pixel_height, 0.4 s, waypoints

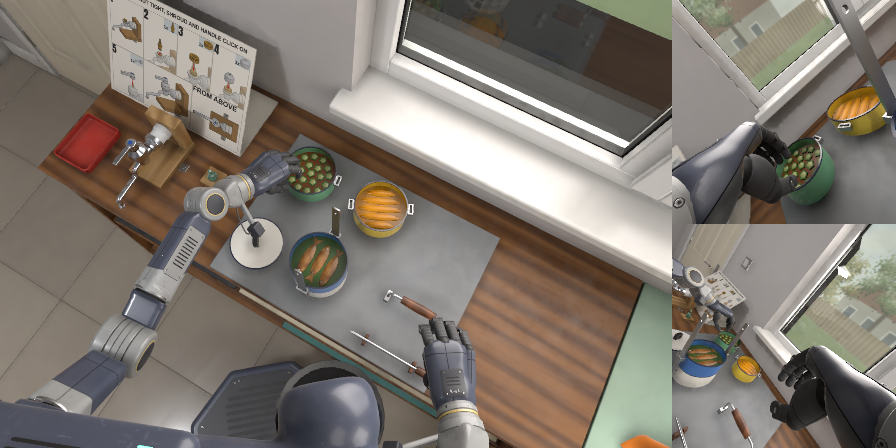R 163 865 90, -2 89 46, -5 -46 89, 29, tips 15 25 124, 21 69 125, 4 69 125, -12 70 122, -27 71 109. L -97 1054 481, 31 91 28, -67 42 -61, 23, tips 15 -28 125, 21 -66 125, 4 -66 125, -12 -67 122, -28 -68 109. Base. Camera 1175, 1 94 33, 100 -1 0

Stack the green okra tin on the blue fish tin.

R426343310500500500501t500500500i500500500m500500500r500499500l500500500 L291190060500500500499i500500500m500500500l500500500 B500500500
